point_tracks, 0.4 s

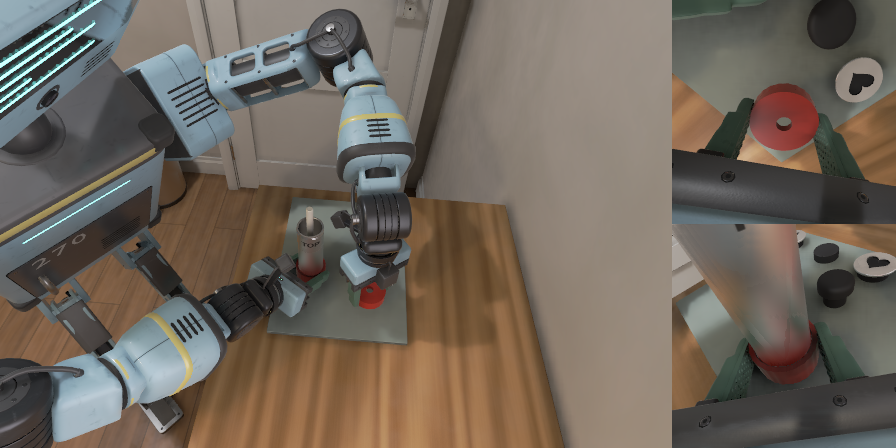R -51 87 836, 54 -26 80, 79 50 -36, 58. L 62 123 770, -3 64 76, 85 -38 36, 58. Base. Camera 733, 4 -63 -77
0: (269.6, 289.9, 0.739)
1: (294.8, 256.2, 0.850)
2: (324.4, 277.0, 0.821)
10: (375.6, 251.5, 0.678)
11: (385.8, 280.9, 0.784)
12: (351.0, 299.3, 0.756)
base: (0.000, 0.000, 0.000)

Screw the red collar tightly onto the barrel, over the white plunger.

0: (269.5, 290.1, 0.740)
1: (297.2, 257.8, 0.848)
2: (322.0, 275.3, 0.824)
10: (382.2, 209.2, 0.599)
11: (383.7, 243.9, 0.710)
12: (362.8, 271.5, 0.673)
